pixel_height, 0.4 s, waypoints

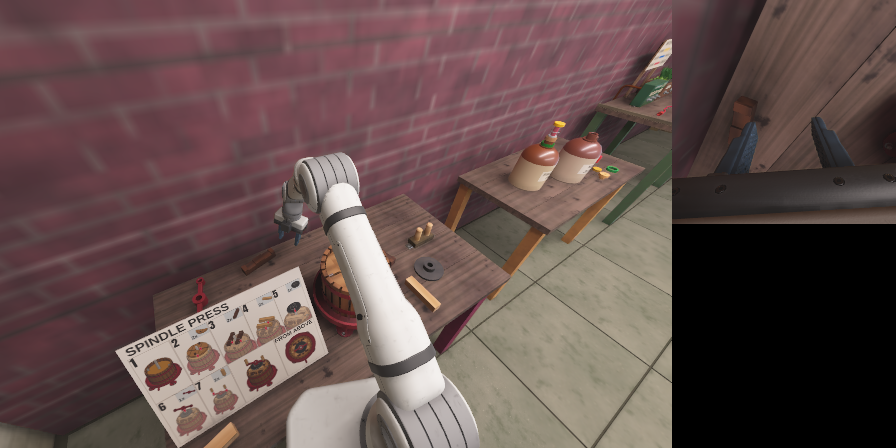R -178 714 672, -20 98 0, 91 19 -37, 55. Base. Camera 833, 0 69 73, 100 0 0

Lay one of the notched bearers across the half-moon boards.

R263249055471542494500
